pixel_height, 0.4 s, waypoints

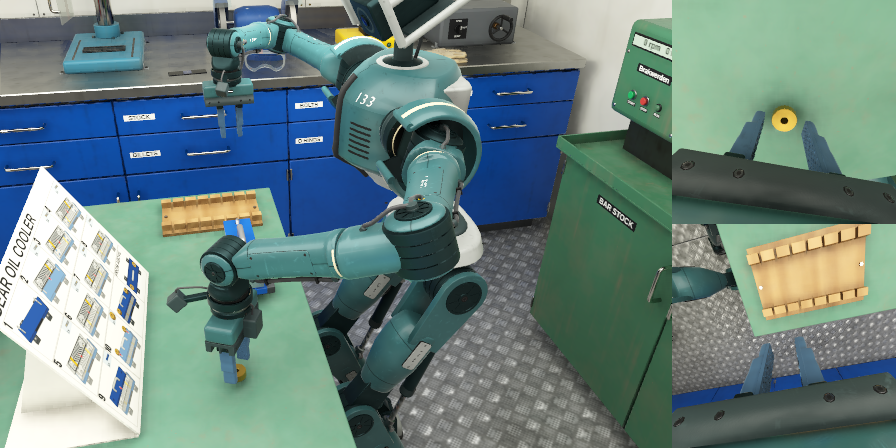R -240 572 1348, 0 100 0, -97 0 -26, 28. L -152 726 735, 0 100 0, 23 0 97, 46. Base. Camera 750, 1 52 85, 100 -2 0

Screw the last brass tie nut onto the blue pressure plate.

R230130178 L236369009500500500500 B500500500
